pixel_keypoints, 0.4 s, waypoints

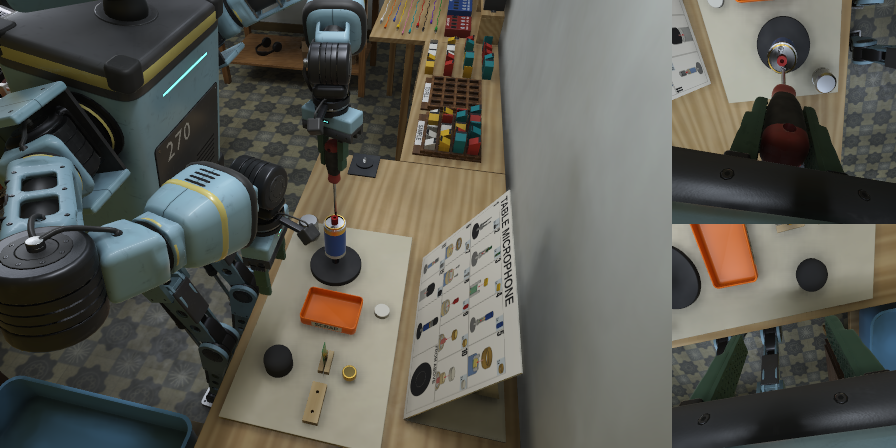R -116 85 815, 1 71 70, -22 69 -69, 74. L -5 -131 919, 2 71 70, -84 -37 40, 31. Base. Camera 889, -2 -70 -71

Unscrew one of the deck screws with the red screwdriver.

R428498501444540501428598501 L495326501496399498497407505 B500500500
